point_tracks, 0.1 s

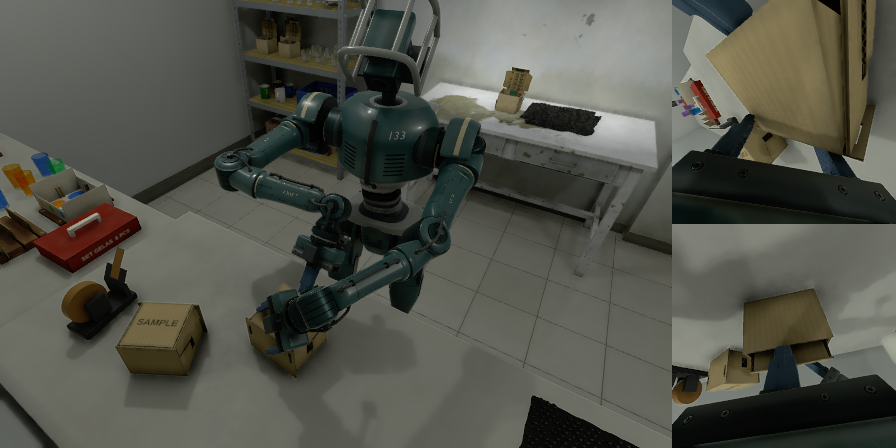R -75 157 876, -36 93 5, 83 35 -44, 0. L -149 227 815, -56 39 73, 27 92 -29, 80. Base. Camera 782, 0 -79 -62
0: (321.3, 242.8, 0.870)
1: (299.3, 289.0, 0.881)
2: (306.1, 292.7, 0.872)
10: (292.6, 316.7, 0.728)
11: (271.2, 351.9, 0.801)
12: (261.1, 305.7, 0.830)
base: (0.000, 0.000, 0.000)

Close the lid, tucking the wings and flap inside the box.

0: (320.8, 243.2, 0.868)
1: (298.5, 289.5, 0.879)
2: (305.4, 293.3, 0.870)
10: (292.3, 318.8, 0.733)
11: (271.8, 354.1, 0.806)
12: (261.3, 308.5, 0.835)
